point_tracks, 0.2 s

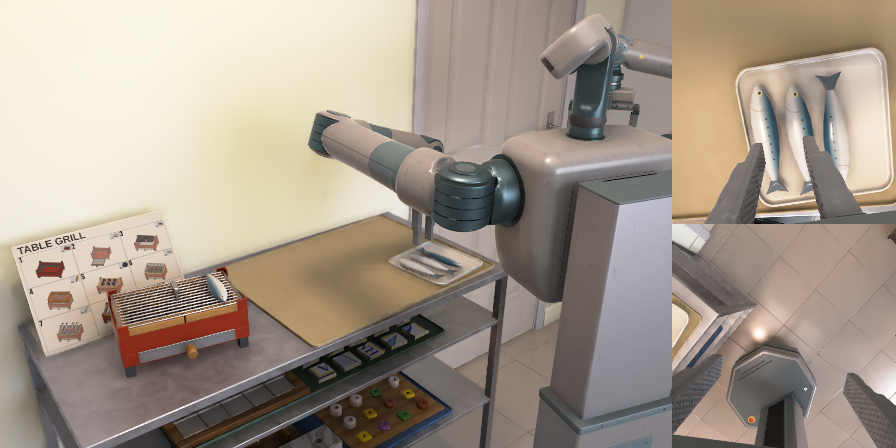R 669 -183 1664, 2 92 40, 93 13 -33, 128. L 247 39 1840, 1 92 39, 74 -27 61, 41. Base. Camera 873, -1 -92 -40
0: (602.8, 105.2, 1.616)
1: (565.4, 148.8, 1.689)
2: (627.1, 154.2, 1.639)
10: (423.7, 197.3, 1.793)
11: (428.9, 233.9, 1.859)
12: (414.8, 239.9, 1.822)
base: (0.000, 0.000, 0.000)

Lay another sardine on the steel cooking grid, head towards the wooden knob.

0: (602.9, 105.4, 1.616)
1: (565.6, 149.0, 1.689)
2: (627.2, 154.4, 1.639)
10: (442.5, 201.5, 1.823)
11: (446.7, 237.0, 1.890)
12: (433.4, 243.2, 1.853)
